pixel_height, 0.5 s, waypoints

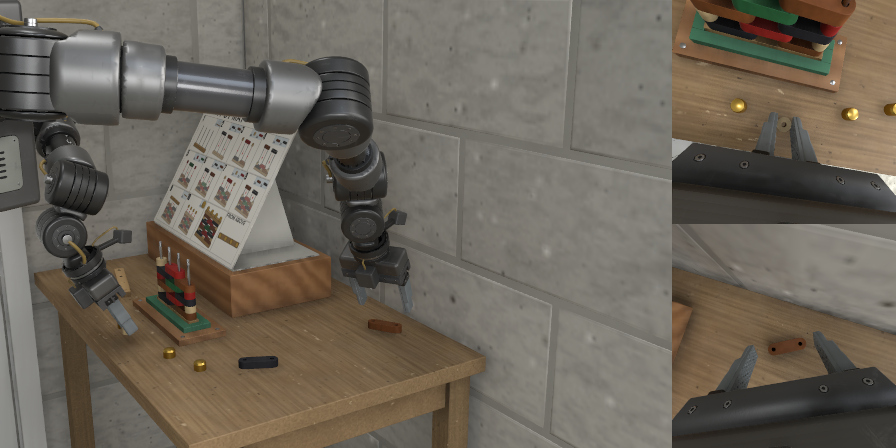R 85 533 1423, 21 88 41, 89 0 -45, 79. L -370 557 1378, 40 88 25, 53 0 -85, 19. Camera 589, 0 26 96, 100 1 0

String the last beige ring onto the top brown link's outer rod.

R384300056 L183243166500500500490
